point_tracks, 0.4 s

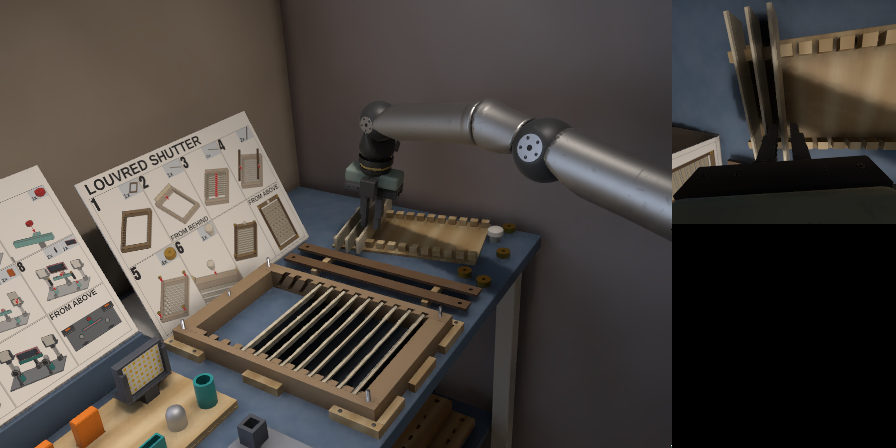R 73 -5 1367, -5 87 49, 93 22 -30, 17. Base. Camera 1459, -8 -89 -45
0: (374.2, 168.6, 1.307)
1: (361.6, 218.7, 1.372)
2: (378.2, 222.6, 1.361)
base: (0.000, 0.000, 0.000)

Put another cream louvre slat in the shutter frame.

0: (374.3, 170.2, 1.309)
1: (365.4, 221.1, 1.371)
2: (374.4, 223.2, 1.365)
